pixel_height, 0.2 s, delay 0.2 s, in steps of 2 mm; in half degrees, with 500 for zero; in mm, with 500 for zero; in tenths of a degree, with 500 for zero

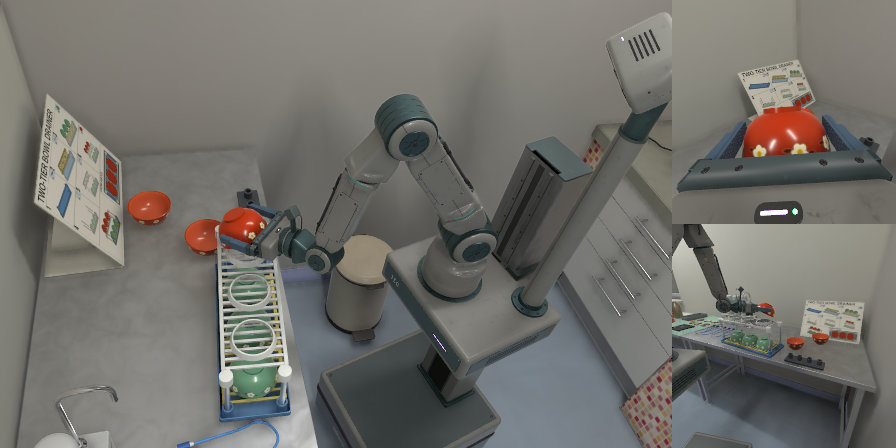R -111 983 908, -87 15 46, 47 0 88, 108. Base. Camera 2047, 8 72 69, 99 -11 0

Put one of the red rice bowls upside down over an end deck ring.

R240233517500500500498 B500500500
